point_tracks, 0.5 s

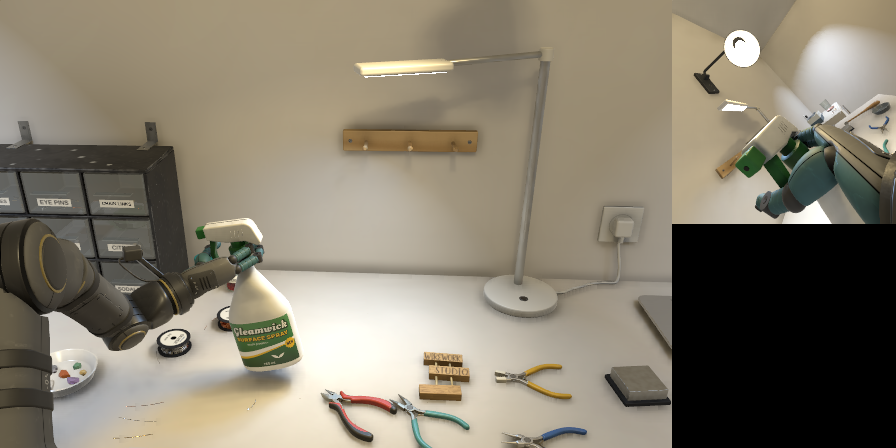R -164 33 985, 22 -47 85, 96 -6 -28, 58, tips 12 5 104, 18 78 106, 3 73 105. Camera 679, -1 -91 -41
0: (203.7, 285.0, 0.883)
1: (212.4, 244.6, 0.996)
2: (256.0, 242.3, 0.974)
3: (0.012, 0.005, 0.104)
4: (0.018, 0.078, 0.106)
5: (0.003, 0.073, 0.105)

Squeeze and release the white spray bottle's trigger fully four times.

0: (203.6, 283.9, 0.882)
1: (212.4, 244.0, 0.996)
2: (255.9, 241.2, 0.973)
3: (0.012, 0.006, 0.104)
4: (0.020, 0.079, 0.105)
